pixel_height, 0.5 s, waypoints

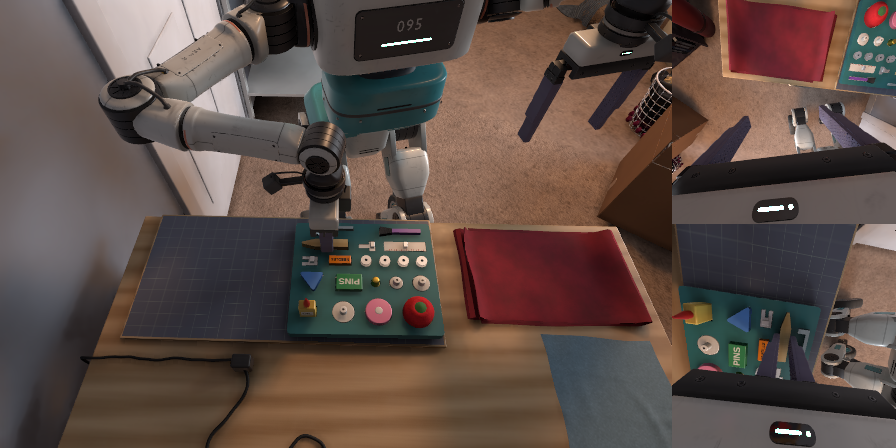R -20 656 401, 0 100 0, 1 0 100, 17. L 393 453 510, 0 100 0, -97 0 -23, 128. Camera 702, 0 83 56, 100 0 0

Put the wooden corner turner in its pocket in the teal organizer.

R326241046500500500494 L561125249
